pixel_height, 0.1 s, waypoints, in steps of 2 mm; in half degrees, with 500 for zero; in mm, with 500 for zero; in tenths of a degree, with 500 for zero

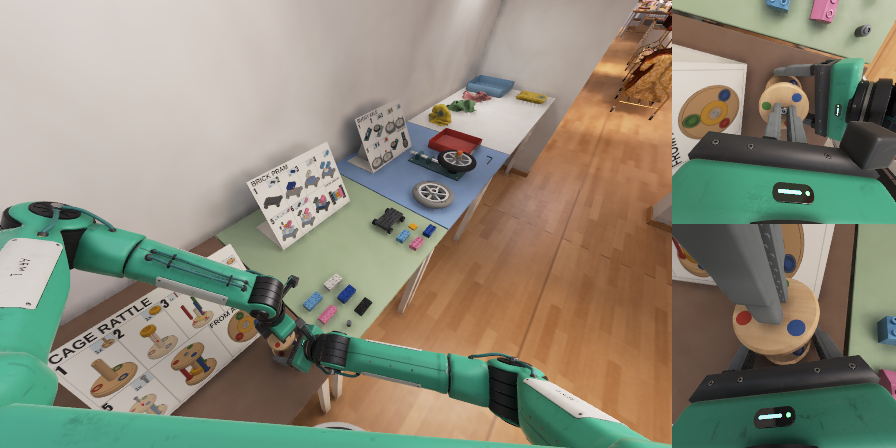R -151 785 271, -73 62 28, 36 0 93, 75. L -153 705 272, 1 100 1, 77 0 -63, 9. Base. Camera 1603, 0 71 70, 100 0 0

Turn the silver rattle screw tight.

R284343409500500500490 L279333449501558501491
